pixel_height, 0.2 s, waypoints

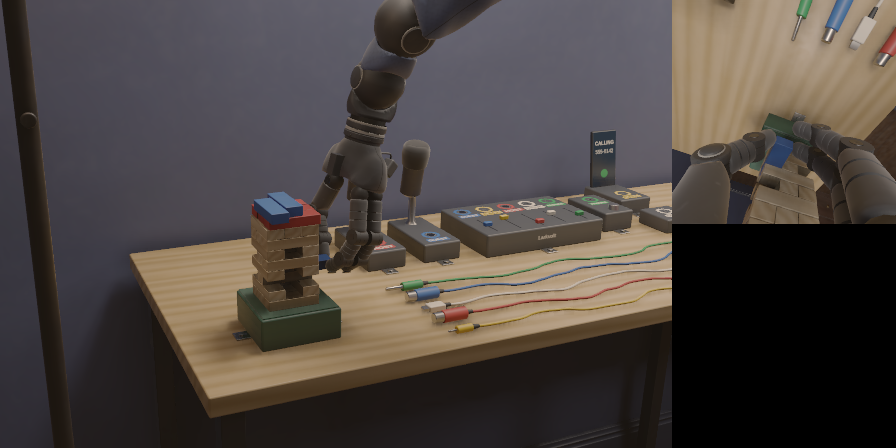R -3 436 1172, -24 96 -10, 64 8 -76, 20, tips 0 -22 176, 15 20 178, -15 21 178. Base. Camera 532, 0 31 95, 100 0 0

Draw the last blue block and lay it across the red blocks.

R341252096500500500498t500501499i500501500m500498499 B500500500
